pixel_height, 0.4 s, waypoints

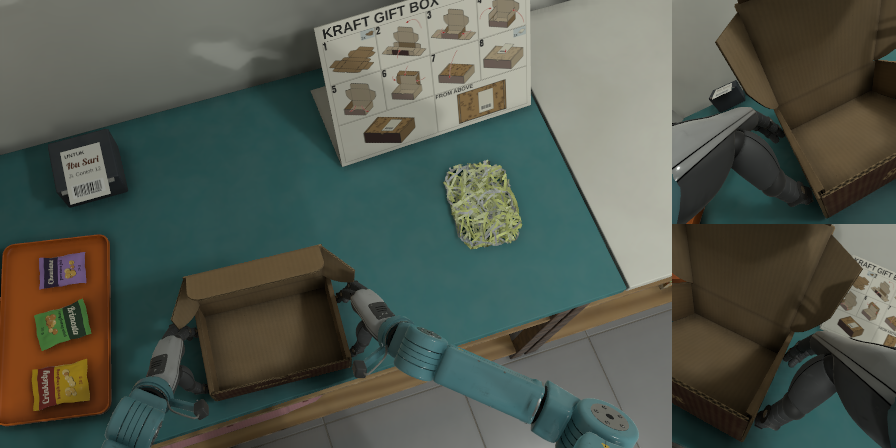R 23 1294 336, -36 93 -4, -23 -4 97, 84, tips 15 -3 125, 19 97 125, 4 96 126. L -240 1292 269, 35 93 13, 26 4 -97, 83, tips 15 2 124, 19 -96 125, 4 -96 125. Base. Camera 1338, 0 93 38, 100 0 0

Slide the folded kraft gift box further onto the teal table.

R334289046500493501499t500500500i505499501 L192329047500497499501t500500500i507501501m500500500 B500500500
